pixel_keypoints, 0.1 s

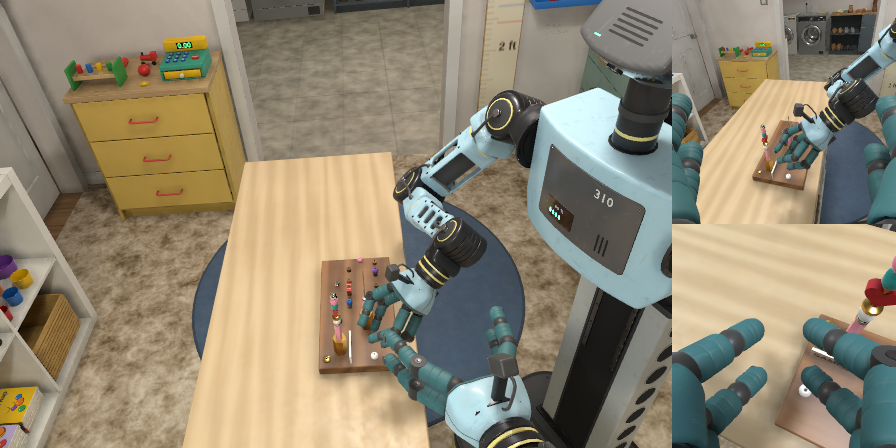R 72 193 996, -65 73 21, -41 -57 71, 23, tips 19 -20 131, 19 20 131, -19 20 131, -19 -20 131. L 128 135 644, -27 -54 80, 96 -18 20, 112, tips 19 66 131, 19 -66 131, -19 -66 131, -19 66 131. Base. Camera 943, -9 -75 -66

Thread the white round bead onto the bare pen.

R584589519546672517534644520t500500500i500500500m500500500r500500500 L659797500 B500500500
